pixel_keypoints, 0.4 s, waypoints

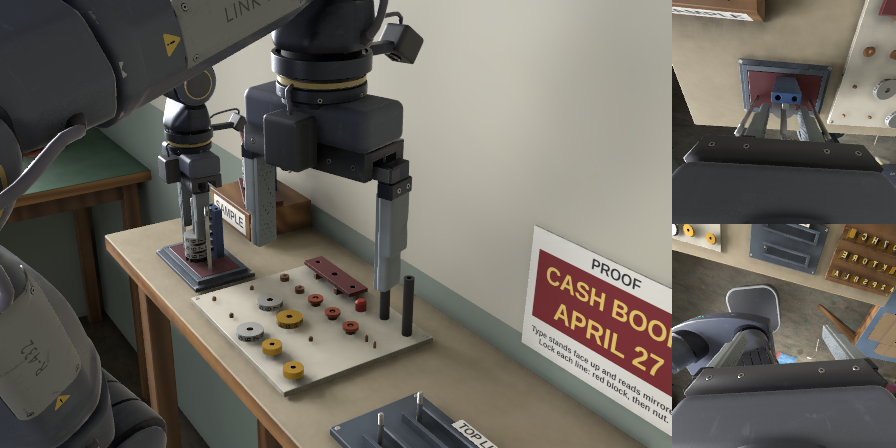R -11 19 616, -1 91 40, 78 25 -56, 110. L -215 -1 1235, -1 92 40, 53 34 -77, 41. Camera 567, 0 -91 -41

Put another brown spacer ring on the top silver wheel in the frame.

R485306500423503500555572500 L358312466371440466358421469
